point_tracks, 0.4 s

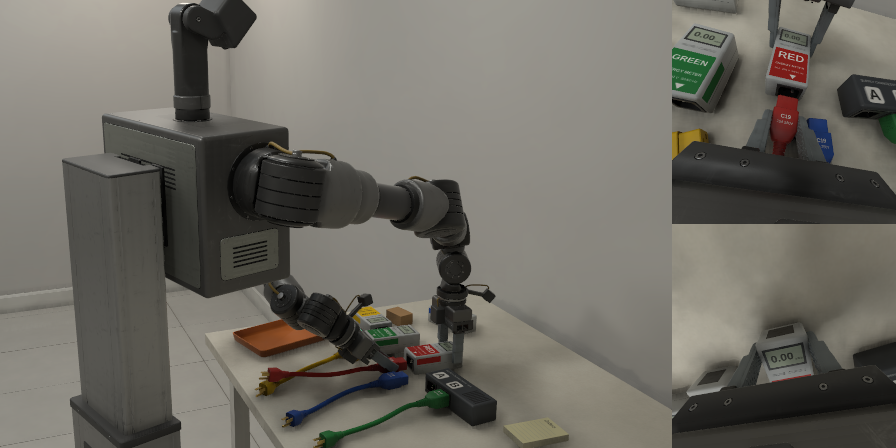R 258 290 1895, 0 97 26, 33 25 -91, 60. L 115 306 1841, 72 56 41, 33 25 -91, 33. Base. Camera 809, 0 -96 -26
0: (450.9, 301.0, 1.864)
1: (440.9, 344.2, 1.931)
2: (456.8, 357.7, 1.859)
10: (348.4, 334.8, 1.791)
11: (392.0, 366.9, 1.817)
12: (382.8, 357.2, 1.865)
base: (0.000, 0.000, 0.000)

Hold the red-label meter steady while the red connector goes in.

0: (451.0, 301.5, 1.864)
1: (441.9, 345.4, 1.927)
2: (455.9, 357.3, 1.863)
10: (353.4, 334.5, 1.795)
11: (394.2, 363.0, 1.835)
12: (390.6, 359.4, 1.854)
